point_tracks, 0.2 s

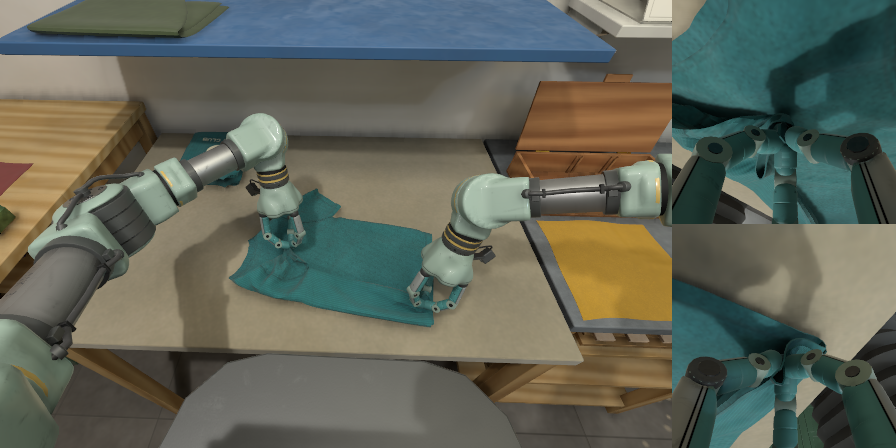R 171 151 613, -22 79 58, -17 55 -82, 0, tips 0 -10 144, 4 4 141, -6 5 142. L -103 43 704, 12 84 53, 18 -55 82, 0, tips 0 9 144, 5 -5 142, -5 -1 141. Base. Head 3 49. Camera 593, 0 -66 -75
0: (449.4, 256.0, 0.544)
1: (422.8, 297.1, 0.621)
2: (423.4, 304.8, 0.605)
3: (0.000, -0.010, 0.144)
4: (0.004, 0.004, 0.141)
5: (-0.006, 0.005, 0.142)
10: (276.8, 194.6, 0.640)
11: (290.1, 239.5, 0.712)
12: (287.4, 244.9, 0.695)
13: (0.000, 0.009, 0.144)
14: (0.005, -0.005, 0.142)
15: (-0.005, -0.001, 0.141)
base: (0.000, 0.000, 0.000)
head: (0.050, 0.849)

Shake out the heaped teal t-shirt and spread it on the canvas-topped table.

0: (449.4, 256.0, 0.544)
1: (422.7, 294.7, 0.626)
2: (423.6, 307.3, 0.600)
3: (0.000, 0.009, 0.132)
4: (-0.015, -0.008, 0.125)
5: (0.015, -0.008, 0.126)
10: (276.2, 194.2, 0.637)
11: (290.5, 237.6, 0.714)
12: (286.0, 246.7, 0.687)
13: (0.000, -0.009, 0.132)
14: (-0.016, 0.009, 0.124)
15: (0.015, 0.009, 0.125)
